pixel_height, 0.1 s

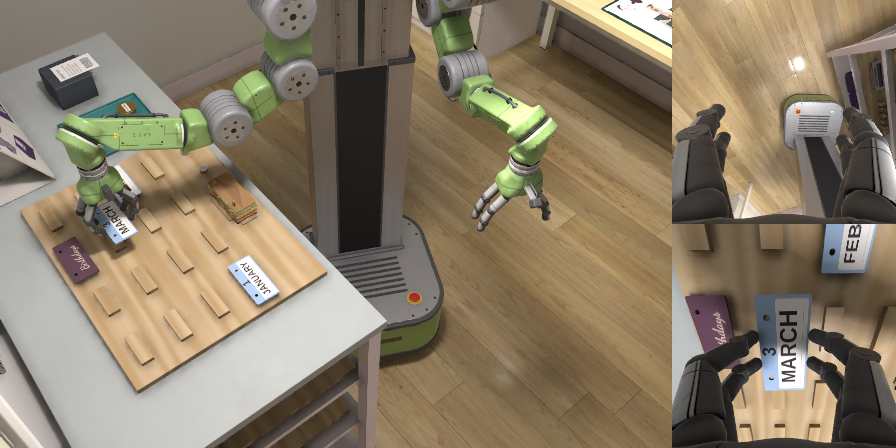R -526 1201 1051, 0 100 0, 78 1 62, 54, tips 18 -35 146, 18 35 147, -18 35 147, -18 -35 146. L 363 1187 1034, 0 100 0, -98 0 -20, 126, tips 18 74 147, 18 -74 147, -18 -74 147, -18 74 147. Base. Camera 1285, -1 76 65, 100 2 0

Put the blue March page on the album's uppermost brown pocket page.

R131209093500500499485t500502500i500498499m500497499r500503500 L510214098500500500500 B500500500
